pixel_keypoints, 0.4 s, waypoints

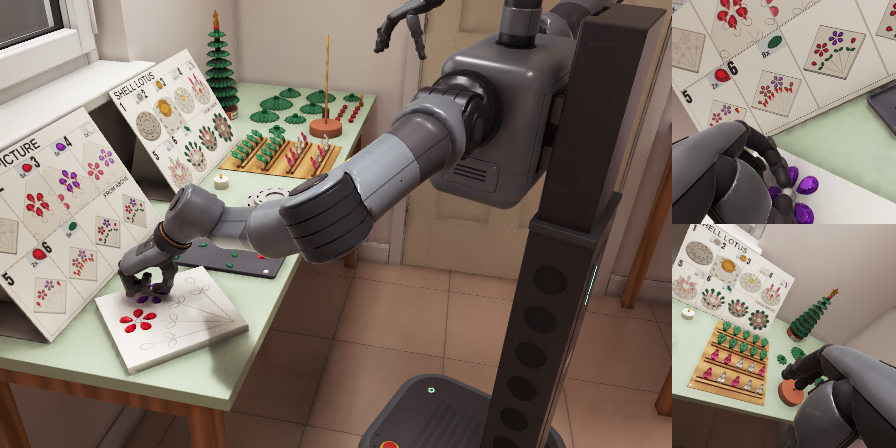R 159 -427 1454, -3 87 50, -83 -30 47, 96, tips 17 -13 122, 29 106 123, 6 107 125, -18 107 121. L -344 126 1093, -3 82 57, 100 -1 6, 0, tips 17 -34 108, 25 -56 110, 6 -44 70, -13 -41 63. Camera 1455, 3 -86 -50

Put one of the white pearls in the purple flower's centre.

R567164500t500500500 L304524501320602501309602501t501498499i500502499m500500500r500500500
